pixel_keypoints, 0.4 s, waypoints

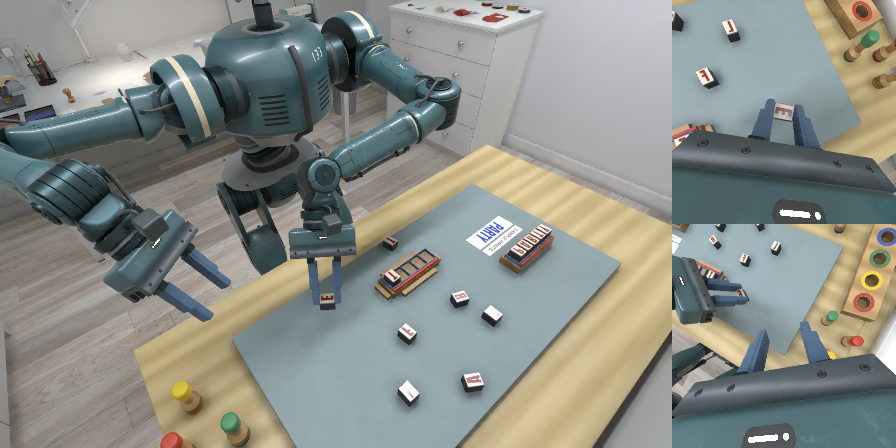R -174 101 488, 61 66 44, -22 68 -70, 45. L -16 126 609, 7 99 9, -100 7 1, 26. Base. Camera 1406, -6 -73 -69

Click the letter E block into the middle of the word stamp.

R303525500386579500364636500 L556469539533560558542565547 B500500500
